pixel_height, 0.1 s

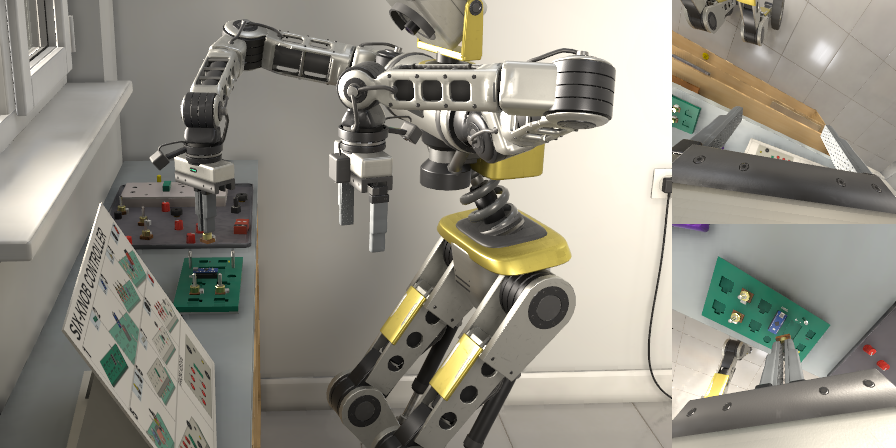R -226 600 1712, 1 100 0, -72 0 69, 5. L 41 487 1374, 0 100 0, 34 0 -94, 110. Base. Camera 710, 0 33 94, 100 -1 0

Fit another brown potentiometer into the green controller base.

R210234109500544500495 L360228223500500500500 B500500500
